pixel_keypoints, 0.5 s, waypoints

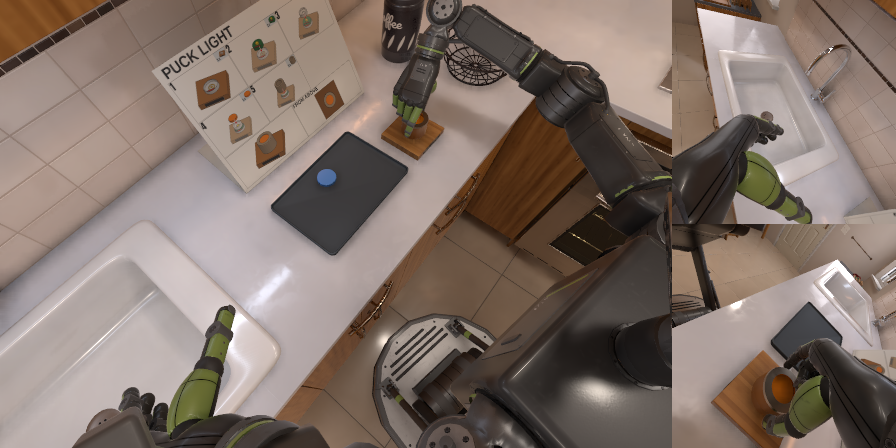R 185 -243 810, 4 46 89, -47 79 -38, 45, tips 15 6 124, 15 88 125, 7 44 74, -10 40 66, -22 39 60. L -144 126 319, -32 -41 85, 73 -68 -6, 96, tips 15 12 123, 21 -106 124, 4 -106 125, -13 -107 122, -28 -104 102. Base. Camera 684, -5 -44 -90

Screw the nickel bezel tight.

R587280499583331497573355502t500506500i500492500m500500500r500500500l500500500 L334889498389639499302763499
